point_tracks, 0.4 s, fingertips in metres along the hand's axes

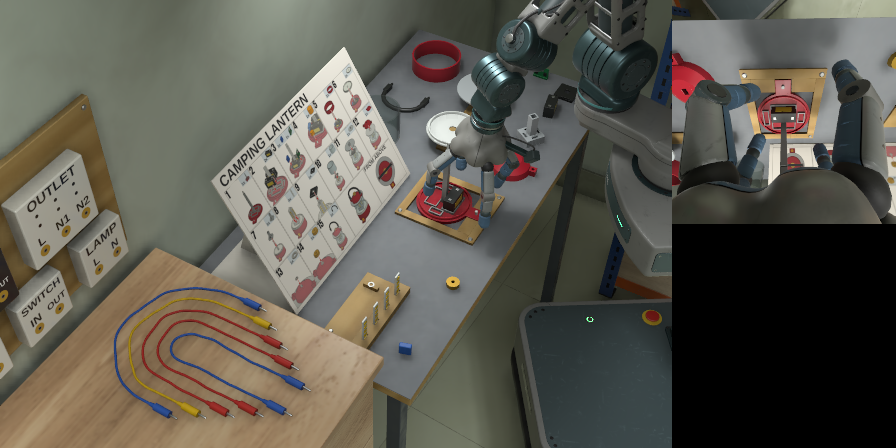R 254 -76 1829, -7 64 77, -97 12 -19, 115, tips 0 -53 157, 89 0 159, 0 81 156, -53 0 158. Base. Camera 1370, -3 -68 -73
0: (481.2, 138.2, 1.737)
1: (502.7, 178.9, 1.842)
2: (435.2, 186.9, 1.816)
3 thumb: (0.000, -0.053, 0.157)
4 index: (0.089, 0.000, 0.159)
5 middle: (0.000, 0.081, 0.156)
6 ring: (-0.053, 0.000, 0.158)
base: (0.000, 0.000, 0.000)

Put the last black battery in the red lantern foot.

0: (489.8, 89.6, 1.684)
1: (517.8, 136.2, 1.784)
2: (439.6, 138.9, 1.771)
3 thumb: (0.000, -0.054, 0.158)
4 index: (0.076, 0.000, 0.163)
5 middle: (0.000, 0.093, 0.152)
